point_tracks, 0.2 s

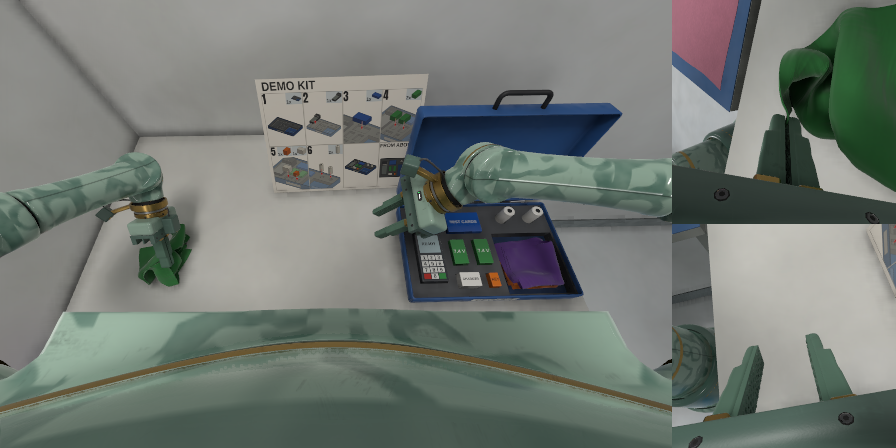R 91 -4 531, -65 35 68, -2 -90 44, 39. L -405 89 632, 2 92 39, -8 -39 92, 1. Base. Head 0 63. Camera 671, 0 -45 -89
0: (433.7, 196.3, 0.449)
1: (381.4, 234.7, 0.517)
2: (378.6, 208.4, 0.544)
10: (151.5, 213.3, 0.585)
11: (168.1, 257.9, 0.642)
12: (163.6, 262.5, 0.622)
base: (0.000, 0.000, 0.000)
head: (-0.001, 1.100)

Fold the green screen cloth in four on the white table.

0: (434.5, 196.5, 0.451)
1: (381.9, 234.7, 0.518)
2: (379.1, 208.4, 0.544)
10: (144.9, 208.8, 0.570)
11: (164.4, 254.1, 0.629)
12: (158.7, 258.6, 0.611)
base: (0.000, 0.000, 0.001)
